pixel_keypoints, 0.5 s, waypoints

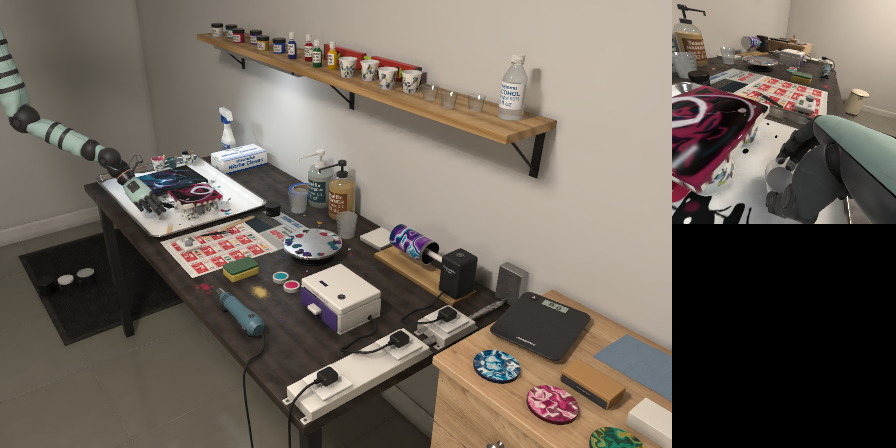R -645 -57 2083, 34 68 65, 60 37 -71, 33, tips 15 21 124, 23 70 125, 5 70 125, -11 40 63, -27 38 57. Base. Camera 959, 1 -89 -46

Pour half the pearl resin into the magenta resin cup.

R301406491317440490322445496t502511498i499493498m500494498r500501495l500500497
